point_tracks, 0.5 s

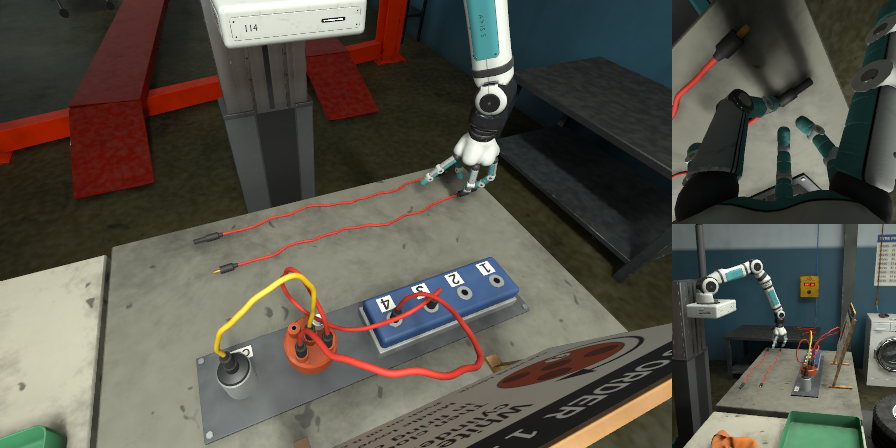R 354 -117 886, 7 63 78, 40 70 -60, 32, tips 0 -24 147, 112 -37 129, 14 19 147, -14 19 147, -113 -37 129. Base. Camera 637, 2 -66 -75
0: (477.3, 143.9, 0.792)
1: (459.3, 174.1, 0.901)
2: (471.4, 185.9, 0.870)
3: (0.000, -0.024, 0.147)
4: (0.112, -0.037, 0.129)
5: (0.014, 0.019, 0.147)
6: (-0.014, 0.019, 0.147)
7: (-0.113, -0.037, 0.129)
base: (0.000, 0.000, 0.000)

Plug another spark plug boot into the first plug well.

0: (477.3, 149.2, 0.807)
1: (459.7, 178.3, 0.916)
2: (471.6, 189.9, 0.885)
3: (0.000, -0.024, 0.146)
4: (0.113, -0.037, 0.129)
5: (0.015, 0.020, 0.147)
